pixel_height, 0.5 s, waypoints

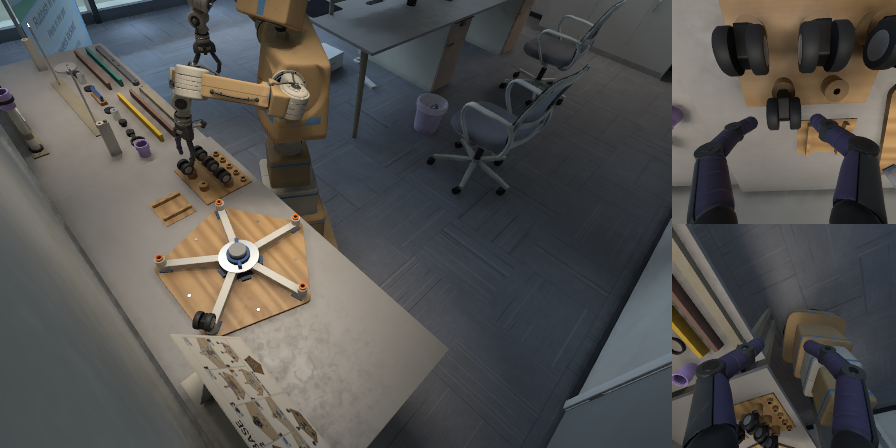R -500 878 1585, 0 100 0, 95 0 32, 46, tips 0 -31 146, 0 31 147. L -494 961 1101, -11 99 -11, 70 0 -72, 62, tips 0 39 146, 0 -39 146. Base. Camera 1067, 7 76 64, 100 -9 0

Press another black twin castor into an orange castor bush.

R208072188499501500499t500500500i500501500 L188163068501500500484t500491500i500509500 B500500500
